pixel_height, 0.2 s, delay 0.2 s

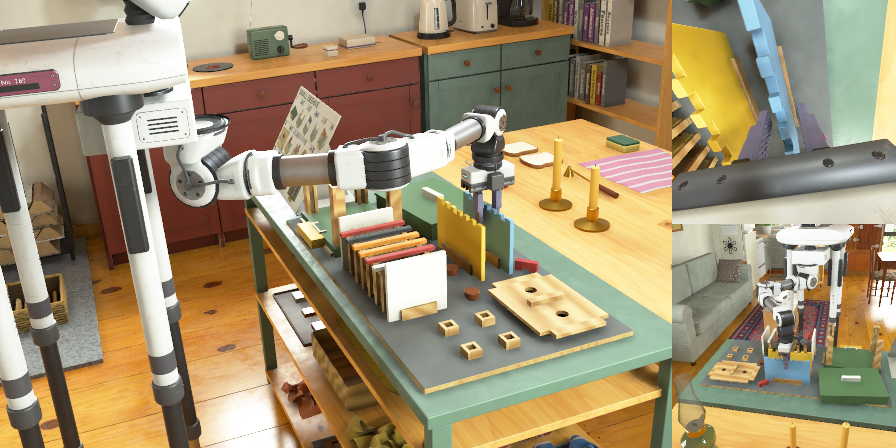R 298 692 1623, 0 100 0, 94 0 34, 33. Base. Camera 807, -3 39 92, 100 7 0

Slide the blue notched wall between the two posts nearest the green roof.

R486215115500500500467 B500500500
